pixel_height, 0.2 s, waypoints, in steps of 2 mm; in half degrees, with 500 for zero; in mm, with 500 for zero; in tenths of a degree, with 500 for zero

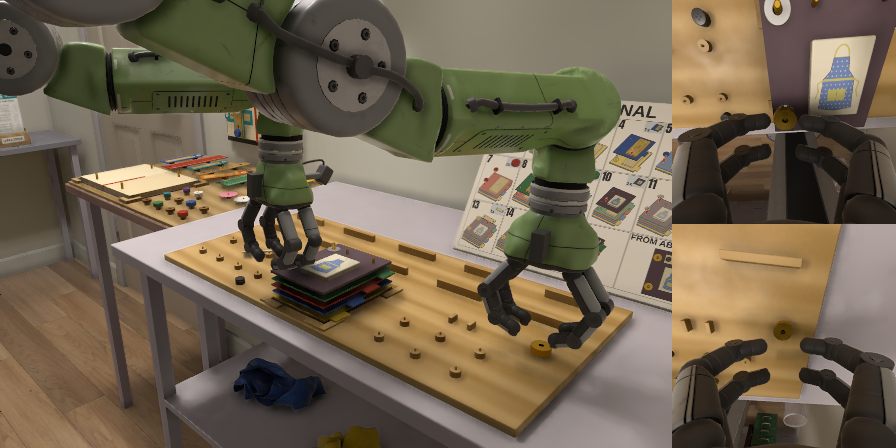R 225 339 567, -6 100 -7, 79 0 -61, 32, tips 18 -24 131, 18 24 131, -18 24 130, -18 -23 131. L -88 315 735, -7 100 -6, 65 0 -76, 27, tips 18 22 131, 18 -21 131, -18 -21 130, -18 21 130. Base. Camera 1183, -1 33 94, 100 2 0

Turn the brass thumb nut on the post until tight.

R537336422500500500501t500500500i500500500m500500500r500500500 L278263434500498500501t500500500i500500500m500500500r500500500
